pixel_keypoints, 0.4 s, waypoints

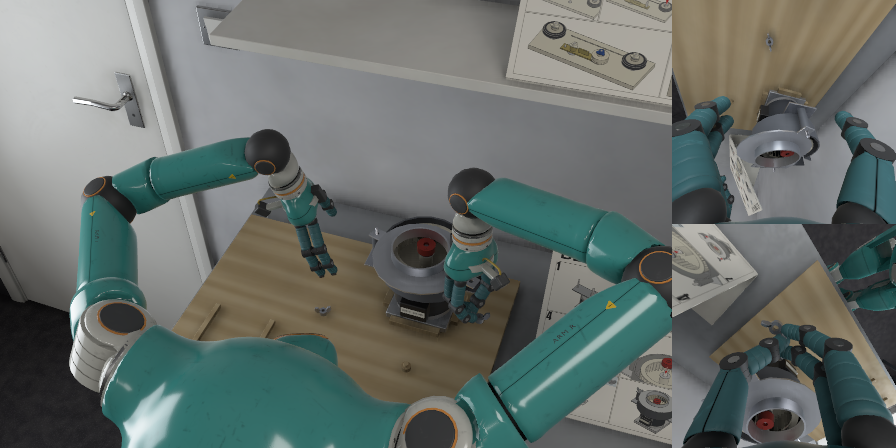R 217 138 1275, 9 78 62, -86 38 -35, 0, tips 0 -2 144, 12 5 145, -12 -4 143. L -14 26 1407, 40 59 70, 7 -78 62, 116, tips 0 67 145, 12 -66 146, -12 -66 146. Base. Camera 1207, -6 -72 -70

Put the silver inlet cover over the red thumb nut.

R634542500638621501627631499t500518490i500477485m500489493 L482438488487475492505549487t500501500i500500500m500501500 B500500500
